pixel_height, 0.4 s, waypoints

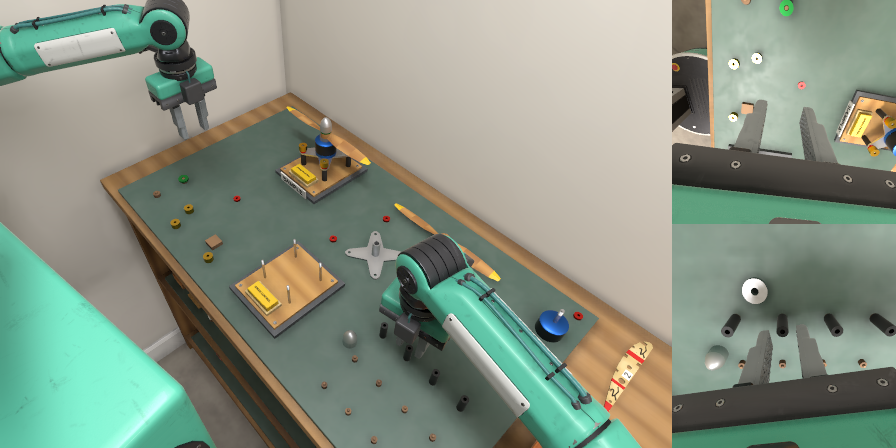R 134 701 367, 1 100 -1, 79 -1 -61, 26. L -272 552 750, 0 100 0, 73 0 68, 35. Base. Camera 769, 1 74 67, 100 -1 0

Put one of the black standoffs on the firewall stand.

R408348046501501501500 L192126217 B500500500
